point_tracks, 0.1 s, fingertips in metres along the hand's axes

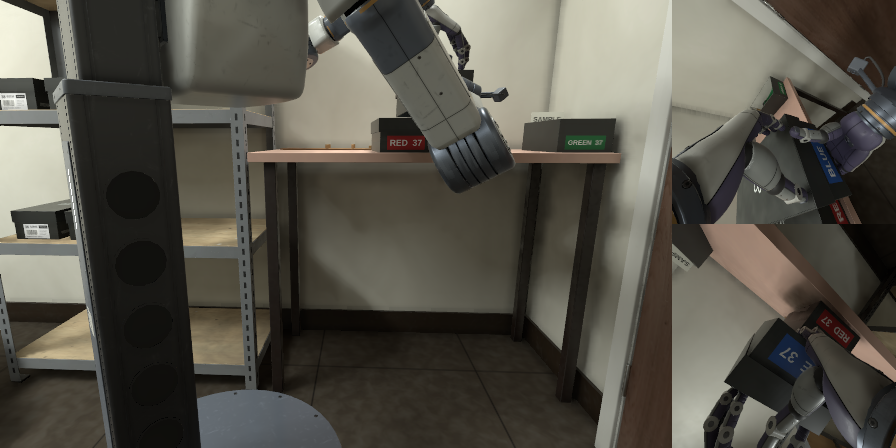R 280 -367 1013, 1 -80 60, 2 60 80, 96, tips 15 -36 107, 21 130 107, 4 130 108, -13 131 104, -31 127 81. L 269 -408 980, 2 84 54, -100 3 -2, 96, tips 15 12 122, 21 -98 126, 4 -106 125, -13 -107 122, -28 -104 102. Base. Camera 854, 0 -98 -21
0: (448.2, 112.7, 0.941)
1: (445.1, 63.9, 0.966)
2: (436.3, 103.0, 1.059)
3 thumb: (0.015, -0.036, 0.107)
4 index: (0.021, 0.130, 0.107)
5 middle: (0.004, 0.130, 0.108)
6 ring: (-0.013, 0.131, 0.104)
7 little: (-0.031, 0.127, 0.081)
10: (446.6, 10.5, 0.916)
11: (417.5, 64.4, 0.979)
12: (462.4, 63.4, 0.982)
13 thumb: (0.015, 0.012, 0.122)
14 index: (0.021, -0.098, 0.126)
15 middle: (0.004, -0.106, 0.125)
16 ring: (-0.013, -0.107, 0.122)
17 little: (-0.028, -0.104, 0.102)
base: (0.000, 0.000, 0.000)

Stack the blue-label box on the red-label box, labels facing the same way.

0: (428.8, 111.0, 0.946)
1: (426.6, 61.9, 0.969)
2: (419.1, 100.6, 1.063)
3 thumb: (0.015, -0.037, 0.106)
4 index: (0.020, 0.120, 0.113)
5 middle: (0.003, 0.120, 0.112)
7 little: (-0.032, 0.128, 0.078)
10: (426.9, 15.3, 0.924)
11: (401.2, 68.3, 0.986)
12: (441.1, 67.7, 0.989)
13 thumb: (0.019, 0.007, 0.123)
14 index: (0.022, -0.093, 0.127)
